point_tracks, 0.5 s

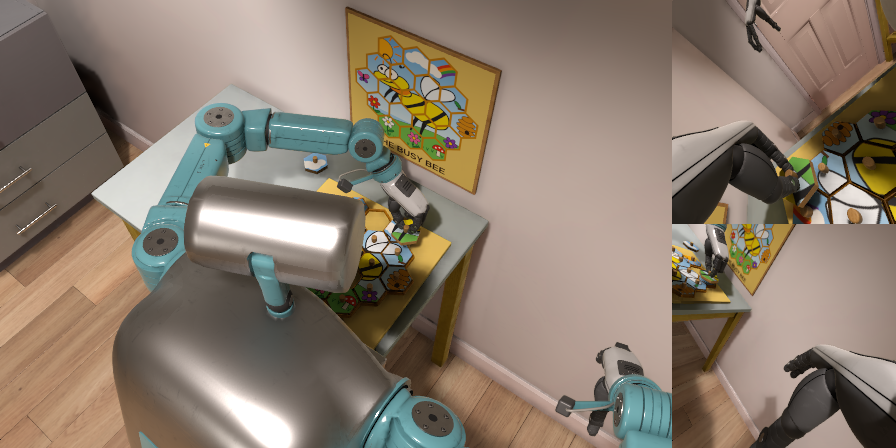R 406 260 918, 5 59 80, 39 -75 53, 96, tips 15 -12 123, 21 106 124, 4 106 125. L 151 6 1260, 6 59 81, -84 -41 36, 1, tips 15 -34 124, 16 -56 126, 6 -44 63. Base. Camera 1104, -5 -60 -80
0: (625.1, 359.7, 0.821)
1: (592.6, 426.6, 0.887)
2: (604.4, 358.5, 0.948)
3: (0.015, -0.012, 0.123)
4: (0.021, 0.106, 0.124)
5: (0.004, 0.106, 0.125)
10: (408.4, 190.0, 1.163)
11: (401.9, 224.0, 1.264)
12: (410.6, 228.0, 1.256)
13: (0.015, -0.034, 0.124)
14: (0.016, -0.056, 0.126)
15: (0.006, -0.044, 0.063)
base: (0.000, 0.000, 0.000)

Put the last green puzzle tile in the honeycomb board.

0: (624.9, 359.8, 0.821)
1: (592.5, 426.7, 0.887)
2: (604.3, 358.7, 0.948)
10: (352.0, 222.3, 1.132)
11: (350.6, 254.2, 1.233)
12: (357.3, 260.1, 1.223)
13: (0.016, -0.046, 0.121)
14: (0.018, -0.045, 0.122)
15: (0.006, -0.045, 0.062)
